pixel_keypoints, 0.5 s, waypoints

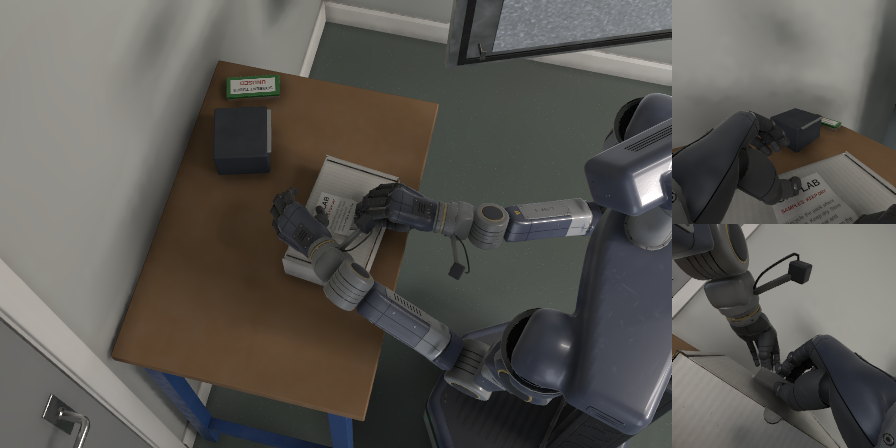R 51 -11 1677, -82 10 56, -54 -43 -72, 0, tips 16 44 123, 22 53 125, 4 53 125, -12 47 120, -28 50 109. L -57 -41 1693, 5 -38 92, 85 49 16, 44, tips 15 -18 124, 21 -76 126, 4 -77 126, -12 -77 121, -28 -79 109. Base. Camera 2525, -3 -41 -91

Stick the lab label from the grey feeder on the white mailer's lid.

R579476494531493499523486497t500495500i499505500m500505500r500506501l500505500 L460503505480481505450454505t500502500i500500500m500500500r500500500l500500500 B500500500
